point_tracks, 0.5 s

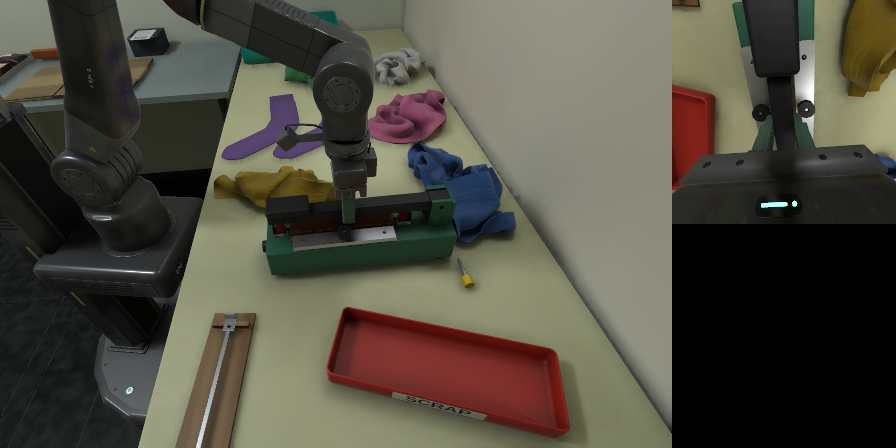R 20 -25 621, 4 70 71, -10 -70 70, 25. Base. Camera 529, -4 -71 -71
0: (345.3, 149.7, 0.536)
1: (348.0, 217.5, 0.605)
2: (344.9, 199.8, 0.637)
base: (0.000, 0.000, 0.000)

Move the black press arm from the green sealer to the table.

0: (343.9, 120.1, 0.506)
1: (346.0, 190.1, 0.584)
2: (344.5, 182.2, 0.598)
